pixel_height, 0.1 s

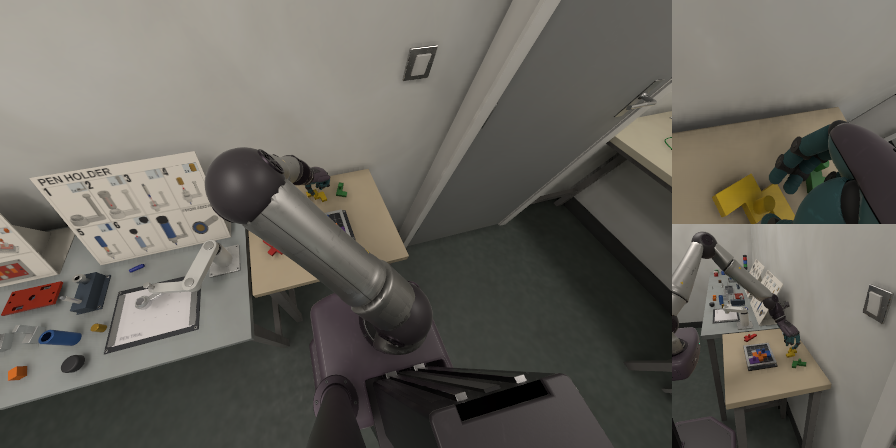R -76 663 561, 0 100 0, 58 0 81, 24, tips 15 27 124, 24 67 126, 6 66 125, -10 40 66, -21 39 59. Camera 714, 0 85 52, 100 0 0

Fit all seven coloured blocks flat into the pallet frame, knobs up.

R315190040500500500493t501505500i499497500m500497500r500500500l500500500
